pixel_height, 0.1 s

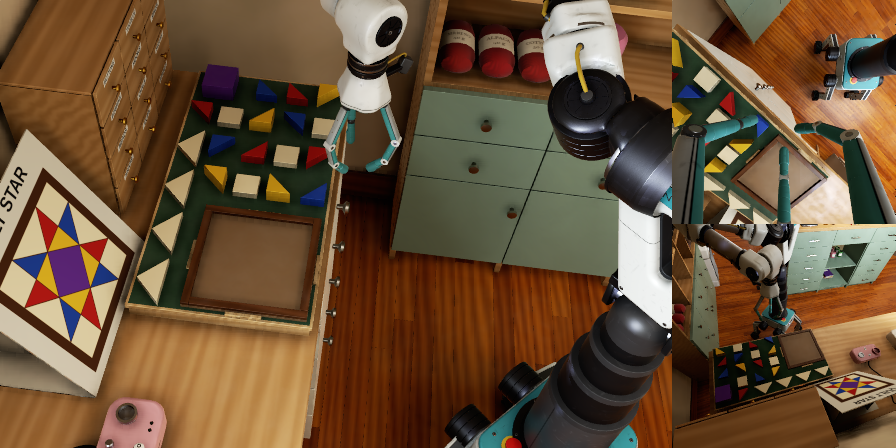R 97 988 907, 0 100 -1, 16 -1 -99, 54, tips 0 -52 200, 21 13 199, -21 12 199. Base. Camera 1165, 5 79 61, 100 -6 0

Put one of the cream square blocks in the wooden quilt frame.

R339142138501512500501t500500500i501500501m499501501 B500500500
